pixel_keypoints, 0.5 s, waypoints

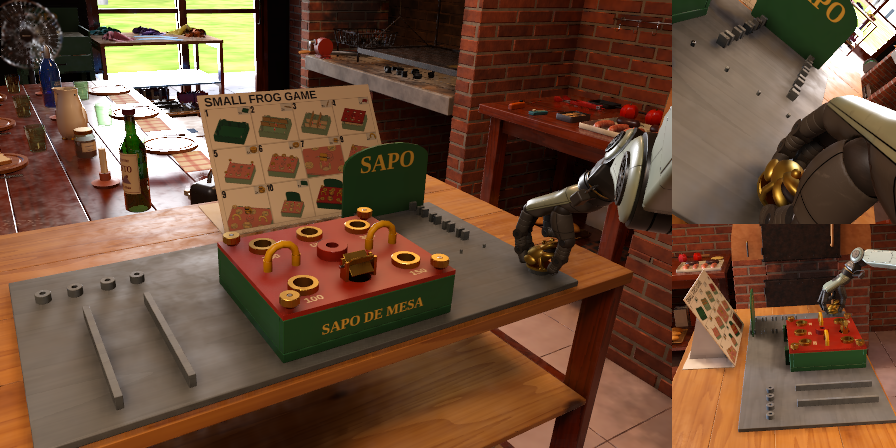R 379 65 1109, -3 92 40, -49 -36 79, 39, tips 20 27 148, 31 85 150, 8 86 150, -14 49 73. Base. Camera 522, 3 -92 -39

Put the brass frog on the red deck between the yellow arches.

R716427484714527489696513479t501517497i499489498m500489497r500502495 B500500500
